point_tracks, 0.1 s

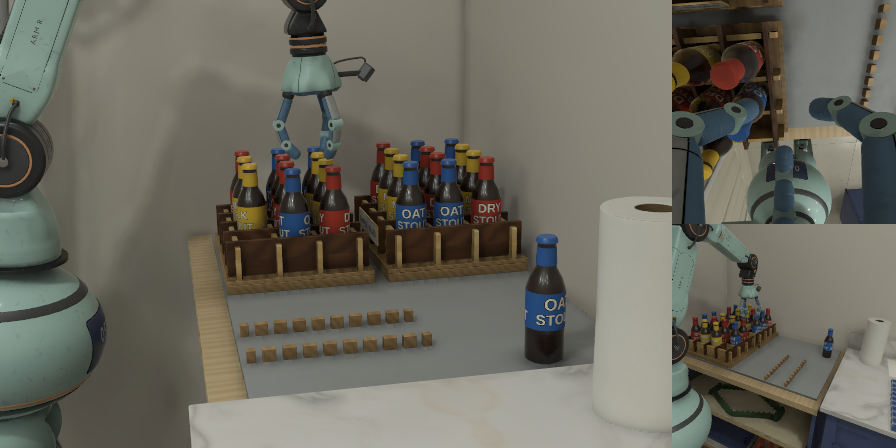R -32 -122 1531, 7 97 24, -39 25 -89, 50, tips 0 -33 146, 29 16 147, -29 17 147. Base. Camera 511, -3 -97 -25
0: (309.4, 72.4, 1.502)
1: (324.0, 143.4, 1.562)
2: (306.3, 151.2, 1.500)
3: (0.000, -0.033, 0.146)
4: (0.029, 0.016, 0.147)
5: (-0.029, 0.017, 0.147)
base: (0.000, 0.000, 0.000)

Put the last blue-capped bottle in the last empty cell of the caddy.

0: (331.6, 73.0, 1.457)
1: (351.2, 145.8, 1.514)
2: (331.6, 154.2, 1.453)
4: (0.029, 0.017, 0.146)
